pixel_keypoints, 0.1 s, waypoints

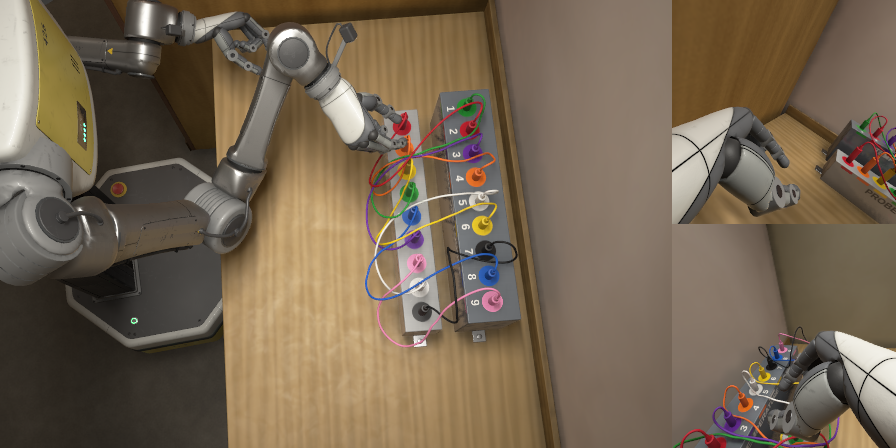R 106 -162 1233, 72 9 69, 17 94 -30, 15, tips 15 29 134, 17 72 136, 7 47 80, -11 43 71. L -145 -324 1422, 66 66 35, -65 74 -19, 12, tips 15 -30 134, 17 -71 135, 7 -47 80, -11 -44 71. Base. Camera 1460, -1 -24 -97

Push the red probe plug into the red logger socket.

done
